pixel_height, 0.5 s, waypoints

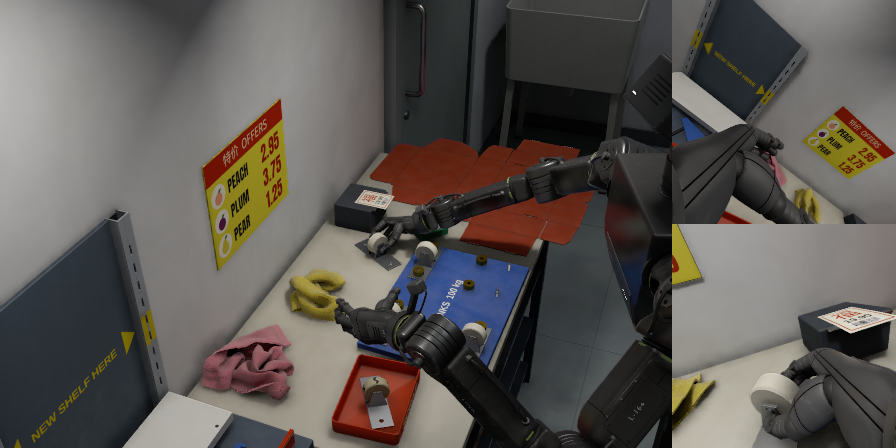R 63 1220 1686, -66 58 -48, -59 0 81, 27, tips 13 17 105, 20 57 106, 6 57 106, -9 34 55, -18 33 50. L 21 866 1043, 1 22 97, 97 -22 4, 81, tips 13 10 103, 18 -89 104, 3 -89 105, -11 -90 102, -24 -88 86. Base. Camera 1249, -2 56 83, 100 4 0

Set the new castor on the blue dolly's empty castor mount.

R377237052500500500484t502526492i498486496m499489495r500500496l501500496 L367297383500500500500 B500500500
